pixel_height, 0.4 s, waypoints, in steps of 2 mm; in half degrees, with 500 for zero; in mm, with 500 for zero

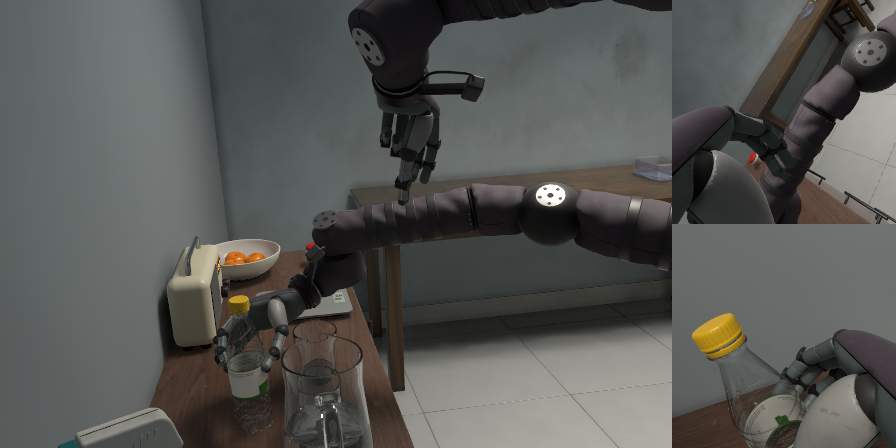R -169 450 823, -23 52 -82, -97 -3 25, 49, tips 18 9 140, 21 72 141, 4 74 141, -12 71 136, -28 68 120. L 93 171 785, -11 97 23, -39 17 -91, 61, tips 15 -4 140, 24 -80 141, 6 -80 140, -9 -32 70, -23 -31 63. Camera 1358, -2 27 96, 100 6 0

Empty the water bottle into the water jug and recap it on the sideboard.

R245362454500500500504t500497500i500504500m500503500r500503500l500503500 L410183593500500500501t500500499i500499500m500500500r500500500l500500500
